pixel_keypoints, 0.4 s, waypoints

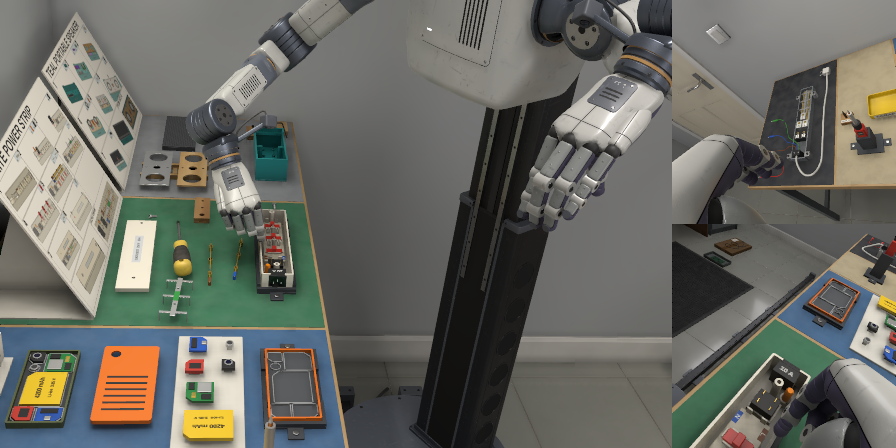R -147 15 1532, 20 78 59, 30 53 -79, 4, tips 15 33 124, 16 61 125, 6 43 73, -10 40 65, -21 39 59. L 246 -28 871, -10 87 49, 78 -24 58, 96, tips 15 12 123, 21 -106 124, 4 -106 125, -13 -107 122, -28 -104 102. Base. Camera 846, 10 -87 -49

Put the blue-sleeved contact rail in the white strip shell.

R406433495409508494416514499t500502499i500498500m500500500r500500499l500500500 L755302500 B500500500
